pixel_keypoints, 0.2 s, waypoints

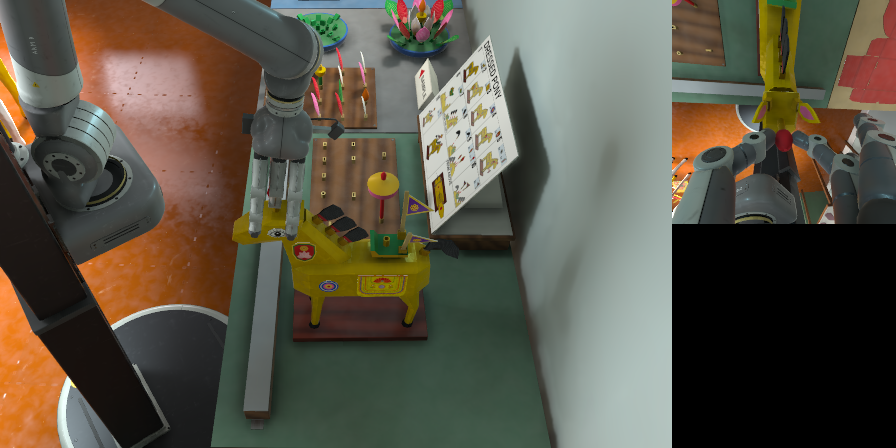R -108 -61 1141, -14 72 68, 3 69 -72, 19, tips 0 -23 175, 30 99 175, 0 20 177, -30 99 175. Base. Camera 1266, -1 -63 -78

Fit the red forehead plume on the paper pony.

R445366500439436502439460498t500498500i500500500m500502500r500500500
